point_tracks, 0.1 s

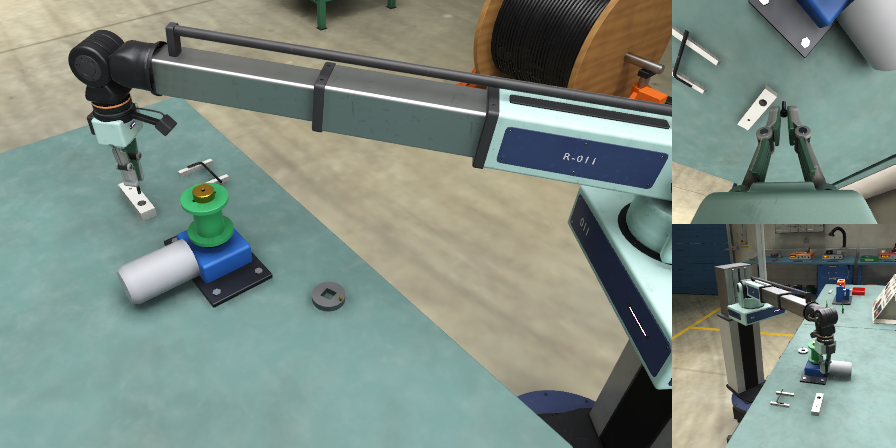R -373 -89 1059, 0 76 66, -19 64 -74, 9. Base. Camera 755, 0 -75 -66
0: (115.7, 117.3, 0.980)
1: (135.5, 170.0, 1.069)
2: (128.5, 179.2, 1.048)
base: (0.000, 0.000, 0.000)

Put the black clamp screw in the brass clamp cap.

0: (126.3, 110.2, 0.951)
1: (141.4, 166.6, 1.036)
2: (143.5, 172.7, 1.022)
